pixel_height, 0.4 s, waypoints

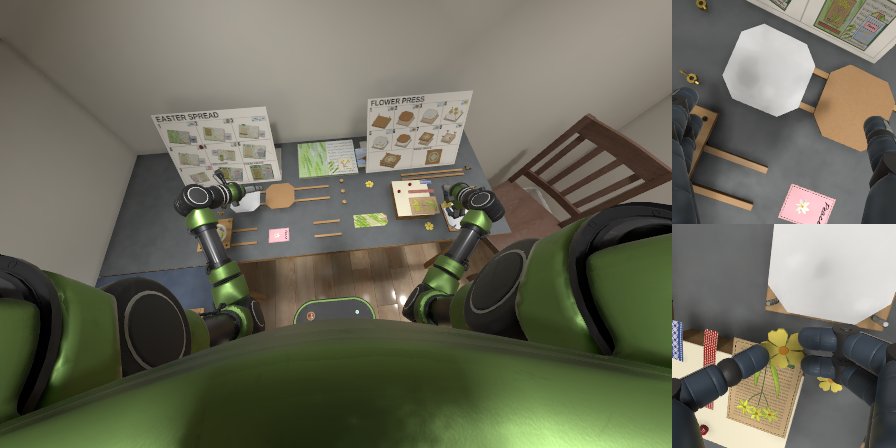R 441 775 434, 12 96 25, 34 20 -92, 21, tips 0 -19 129, 12 18 130, -12 19 131. L -353 719 438, -13 88 46, 91 -8 41, 126, tips 0 75 145, 12 -74 147, -12 -74 147. Base. Camera 851, 0 91 41, 100 0 0

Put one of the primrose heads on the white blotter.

R466211054479534515485t500503499i500499500m500497498 L240195132
